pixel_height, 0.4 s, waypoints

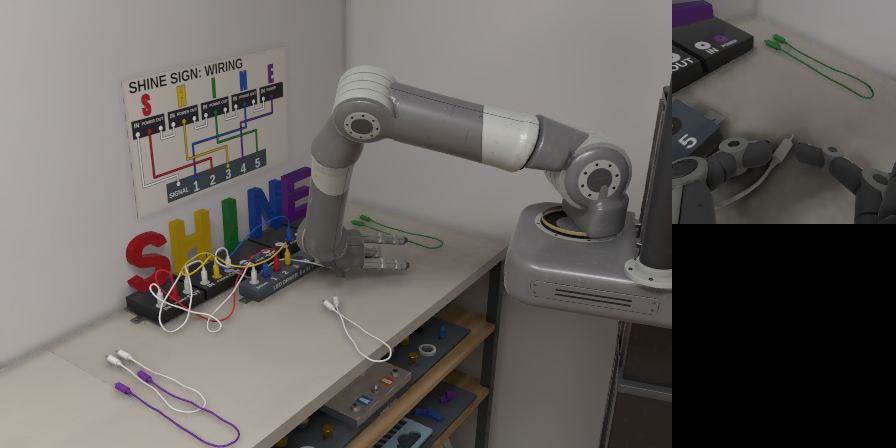R 39 780 1600, 26 56 79, 97 -19 -18, 23, tips 0 -24 157, 30 124 157, 0 21 160, -30 124 157. Base. Camera 804, 0 40 92, 100 1 0

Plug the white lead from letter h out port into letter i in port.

R352262011499503501499t500499500i500500500m500500500r500500500 B500500500
